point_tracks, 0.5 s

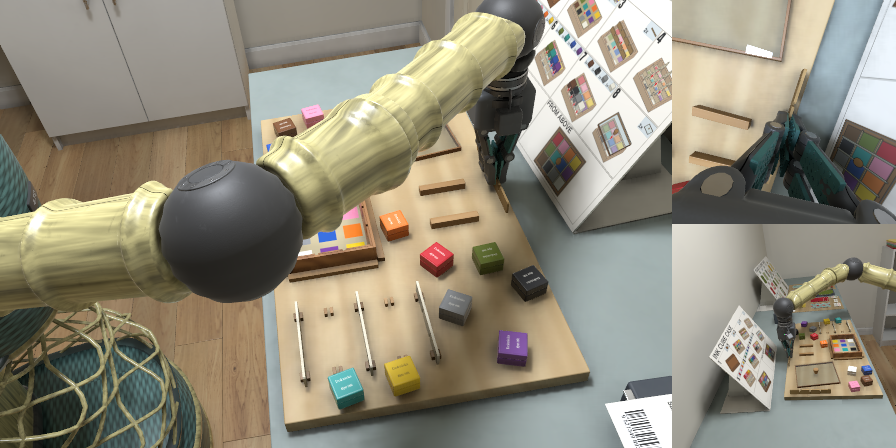R 237 -88 958, 9 70 71, 99 -15 2, 2. Camera 691, -10 -70 -71
0: (499.1, 98.1, 0.873)
1: (484.5, 165.8, 0.958)
2: (499.1, 163.6, 0.959)

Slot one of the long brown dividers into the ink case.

0: (499.8, 87.6, 0.861)
1: (485.9, 157.0, 0.946)
2: (499.1, 155.0, 0.946)
